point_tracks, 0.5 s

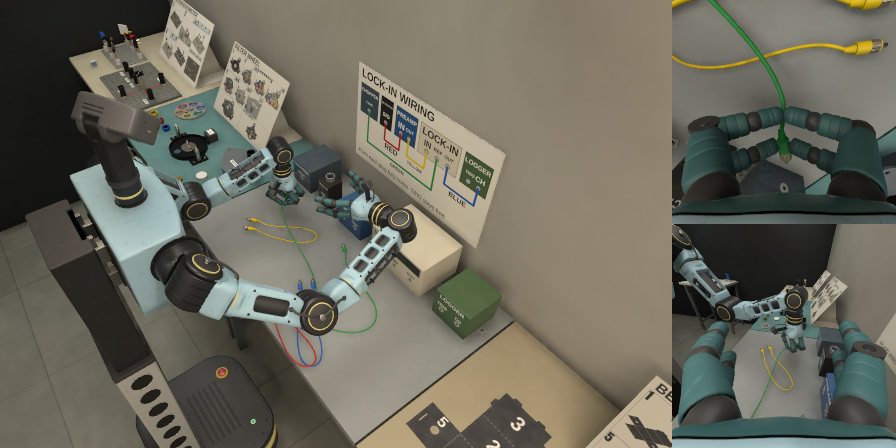R 3 -87 1324, -73 -42 55, 68 -56 47, 112, tips 19 -66 131, 19 66 131, -19 66 131, -19 -66 131. L -172 -72 1658, 0 70 72, -94 -24 23, 0, tips 19 7 109, 19 -7 108, -19 -12 108, -19 12 108. Base. Camera 1194, 0 -70 -72
0: (370.1, 208.5, 1.258)
1: (319.4, 204.0, 1.293)
2: (352.4, 178.2, 1.355)
3: (0.019, -0.066, 0.131)
4: (0.019, 0.066, 0.131)
5: (-0.019, 0.066, 0.131)
6: (-0.019, -0.066, 0.131)
10: (281.7, 174.7, 1.571)
11: (281.6, 201.2, 1.660)
12: (287.1, 202.5, 1.655)
13: (0.019, 0.007, 0.109)
14: (0.019, -0.007, 0.108)
15: (-0.019, -0.012, 0.108)
16: (-0.019, 0.012, 0.108)
base: (0.000, 0.000, 0.000)

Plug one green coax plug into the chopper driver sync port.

0: (369.9, 208.3, 1.259)
1: (319.2, 203.9, 1.293)
2: (352.2, 178.0, 1.355)
10: (275.8, 158.0, 1.640)
11: (277.6, 183.2, 1.733)
12: (280.1, 186.4, 1.721)
13: (0.019, 0.003, 0.107)
14: (0.019, -0.004, 0.106)
15: (-0.019, -0.008, 0.106)
16: (-0.019, 0.009, 0.106)
